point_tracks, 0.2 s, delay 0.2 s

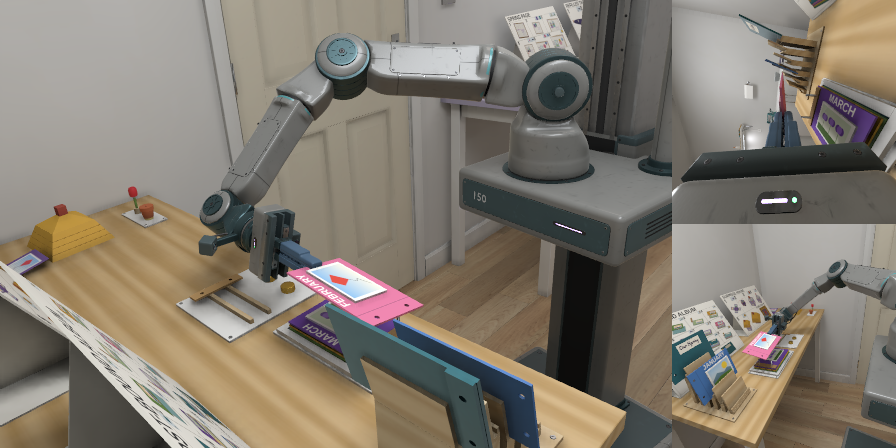R -36 63 827, 69 35 -64, -14 93 35, 2. Base. Camera 515, -9 -91 -41
0: (261.2, 236.2, 0.903)
1: (311.5, 258.8, 0.823)
2: (309.6, 272.3, 0.831)
base: (0.000, 0.000, 0.000)

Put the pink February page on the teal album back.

0: (259.6, 244.7, 0.948)
1: (307.0, 269.3, 0.869)
2: (307.2, 279.8, 0.879)
